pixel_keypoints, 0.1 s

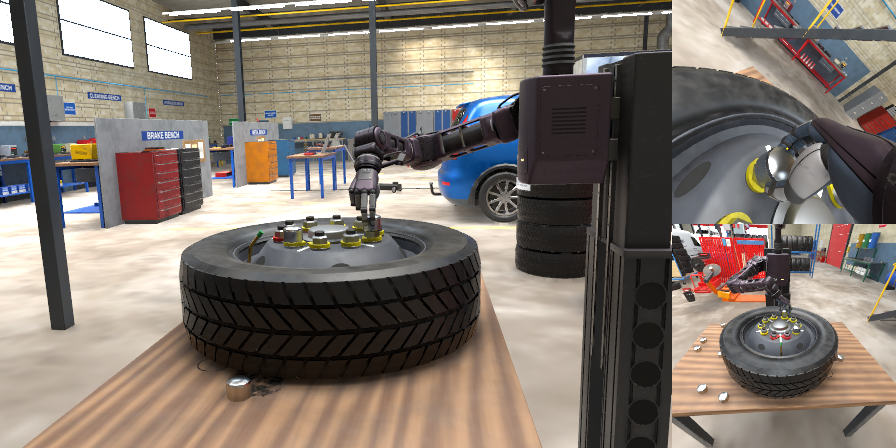R 81 -12 1253, 4 99 17, -22 17 -96, 36, tips 12 15 104, 20 64 105, 5 63 105, -9 36 47, -19 35 43. Base. Camera 463, -3 -98 -17

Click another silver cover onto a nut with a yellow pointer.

R532420502536496496533501507t503533488i498482496m500482494r500500499l500500499 B500500500
